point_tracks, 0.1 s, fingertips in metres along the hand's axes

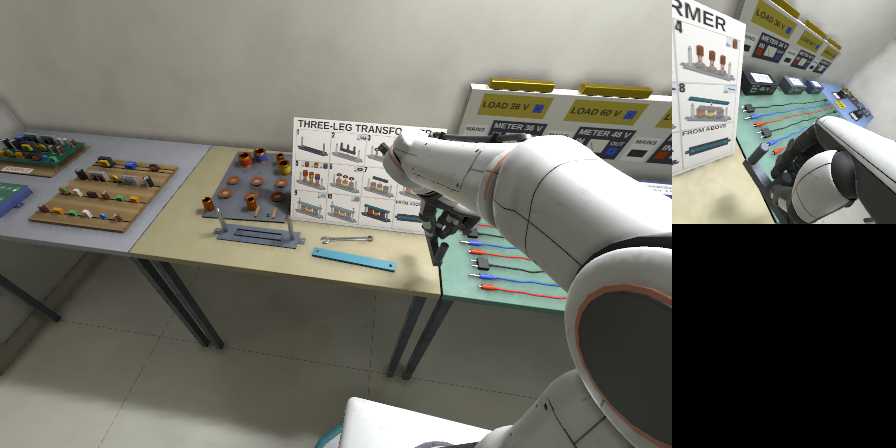R 245 15 739, 0 68 73, 92 -28 26, 5, tips 22 54 175, 34 82 178, 8 78 177, -14 60 80, -31 59 72. Base. Camera 711, 0 -68 -73
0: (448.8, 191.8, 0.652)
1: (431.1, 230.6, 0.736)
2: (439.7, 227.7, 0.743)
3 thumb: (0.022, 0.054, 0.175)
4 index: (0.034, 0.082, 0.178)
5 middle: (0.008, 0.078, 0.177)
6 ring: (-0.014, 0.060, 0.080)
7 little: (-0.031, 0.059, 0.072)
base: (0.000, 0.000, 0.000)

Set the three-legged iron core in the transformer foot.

0: (453.1, 180.0, 0.630)
1: (435.3, 221.2, 0.715)
2: (442.3, 218.8, 0.720)
3 thumb: (0.025, 0.085, 0.162)
4 index: (0.030, 0.063, 0.171)
5 middle: (0.007, 0.063, 0.170)
7 little: (-0.030, 0.059, 0.073)
